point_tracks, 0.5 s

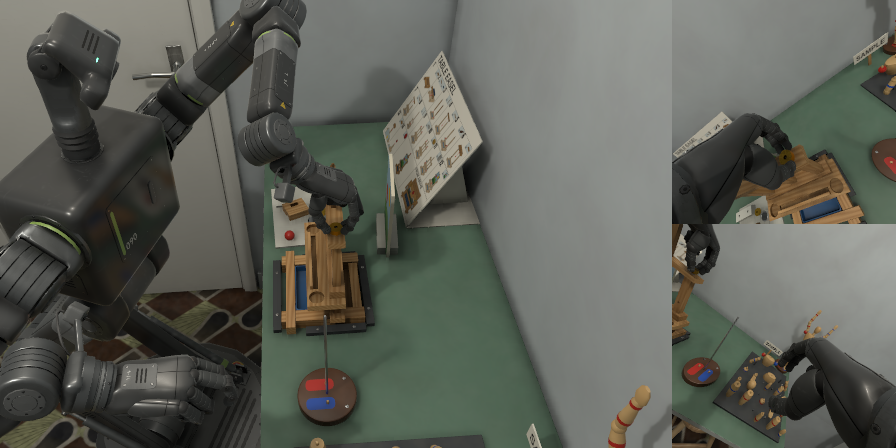R -176 241 766, 42 60 68, 89 -40 -20, 46, tips 15 16 124, 24 77 125, 6 77 125, -10 40 66, -21 39 59. L -1 5 1025, 1 71 70, -99 10 -9, 16, tips 16 -32 123, 23 -63 124, 6 -64 125, -10 -41 57, -21 -41 52. Base. Camera 1021, 0 -71 -71
0: (148.7, 362.3, 0.684)
1: (185.4, 408.0, 0.772)
2: (226.5, 391.7, 0.759)
3: (0.015, 0.016, 0.124)
4: (0.024, 0.077, 0.125)
5: (0.006, 0.077, 0.125)
6: (-0.010, 0.040, 0.066)
7: (-0.021, 0.039, 0.059)
10: (333.4, 175.2, 0.940)
11: (324.3, 226.8, 1.023)
12: (344.1, 224.8, 1.026)
13: (0.016, -0.032, 0.123)
14: (0.023, -0.063, 0.124)
15: (0.006, -0.064, 0.125)
16: (-0.010, -0.041, 0.057)
17: (-0.021, -0.041, 0.052)
base: (0.000, 0.000, 0.000)

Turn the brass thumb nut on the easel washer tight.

0: (148.6, 362.5, 0.684)
1: (185.4, 408.2, 0.772)
2: (226.2, 392.0, 0.759)
10: (332.5, 174.7, 0.941)
11: (330.2, 221.8, 1.032)
12: (337.3, 228.4, 1.020)
13: (0.015, -0.042, 0.121)
14: (0.023, -0.061, 0.124)
15: (0.006, -0.056, 0.123)
16: (-0.010, -0.043, 0.056)
17: (-0.021, -0.041, 0.051)
